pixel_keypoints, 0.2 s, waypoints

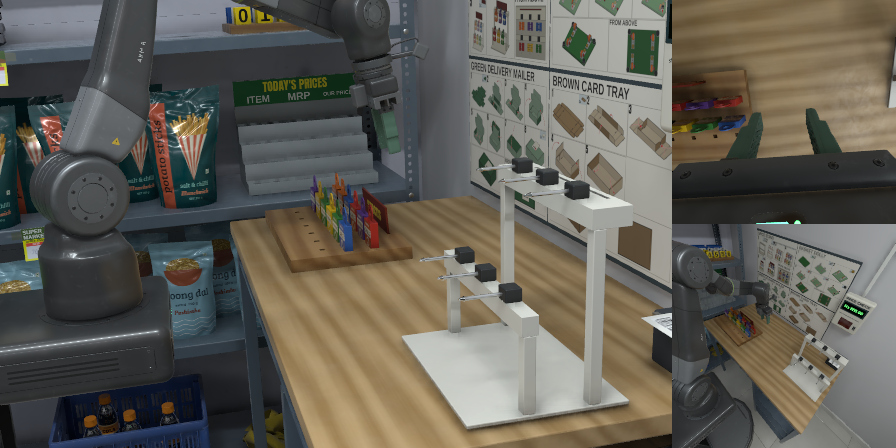R 93 -141 1442, 22 93 29, 21 25 -95, 48. Base. Camera 504, -6 -96 -27

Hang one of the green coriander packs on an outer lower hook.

R511306563522395561530404563 B500501500
